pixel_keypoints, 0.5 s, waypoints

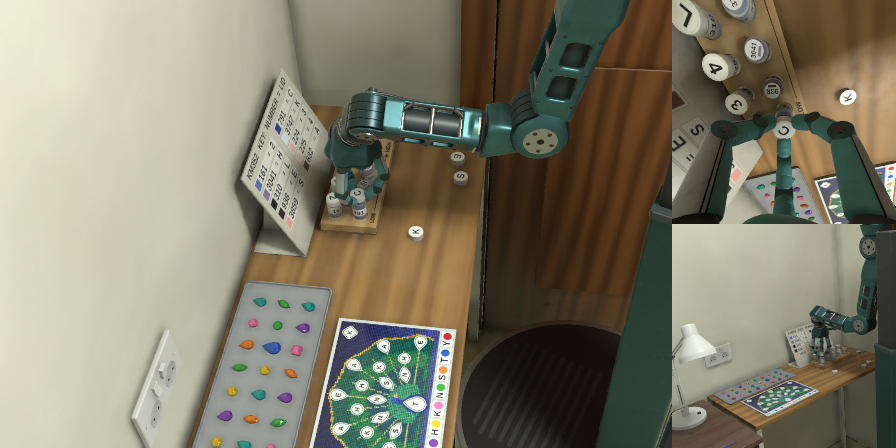R 39 -58 1644, 9 67 73, 49 61 -62, 22, tips 0 -19 152, 17 10 152, -17 10 152. Base. Camera 1258, -9 -67 -74

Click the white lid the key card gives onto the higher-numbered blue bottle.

R516390508518455505525468511t500510496i488493493m512493494 B500500500
